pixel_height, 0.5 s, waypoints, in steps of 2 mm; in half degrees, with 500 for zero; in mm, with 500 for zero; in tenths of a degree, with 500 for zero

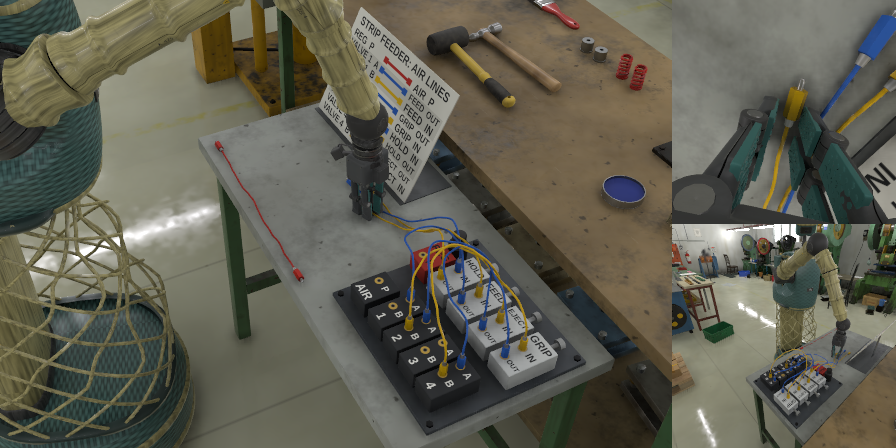R 75 1290 1424, 3 100 -4, 70 1 71, 23. Base. Camera 2052, 0 69 73, 100 0 0

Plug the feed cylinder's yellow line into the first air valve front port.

R367203384500500500477 B500500500
